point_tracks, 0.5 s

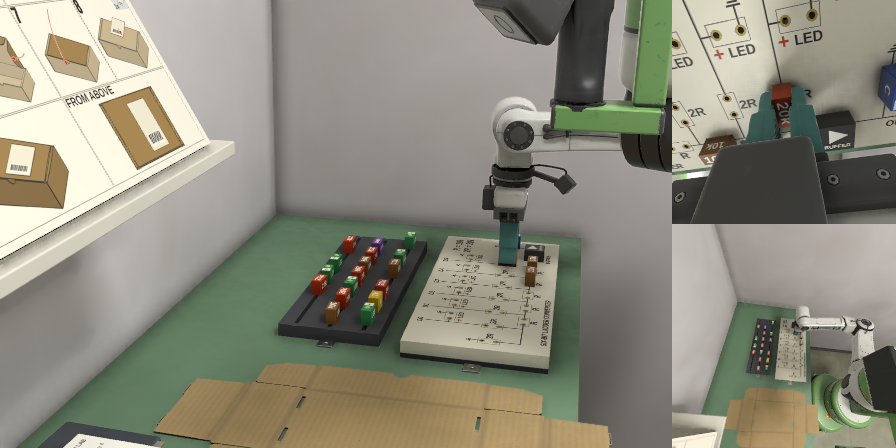R 289 50 1524, 0 95 30, 26 -29 92, 15. Base. Camera 530, 0 -95 -30
0: (511.1, 183.9, 1.488)
1: (506.3, 256.2, 1.508)
2: (508.0, 249.6, 1.540)
base: (0.000, 0.000, 0.000)

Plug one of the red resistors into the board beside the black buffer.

0: (511.1, 182.9, 1.487)
1: (505.9, 256.6, 1.501)
2: (508.3, 247.3, 1.546)
